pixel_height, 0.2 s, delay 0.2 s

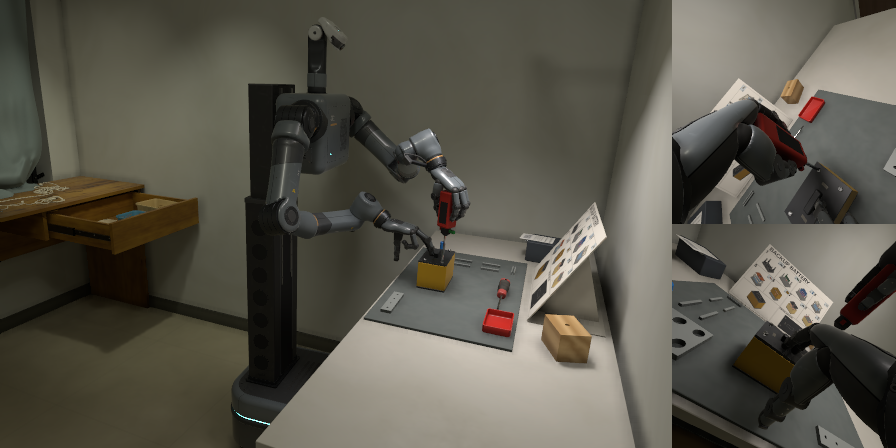R 263 523 1494, 33 93 -13, 86 -35 -37, 96, tips 17 -13 122, 29 101 124, 6 107 125, -13 40 66. L 332 362 1393, 2 100 0, -68 1 73, 36, tips 14 -21 123, 26 -72 125, 6 -74 125, -14 -67 121. Base. Camera 613, 1 28 96, 100 -3 0

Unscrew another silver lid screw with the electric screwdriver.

R412257077502499506490t500500500i499490502m500487501r500500500 L446217239501500500485t505467489i498520495m500512496r500500500 B500500500
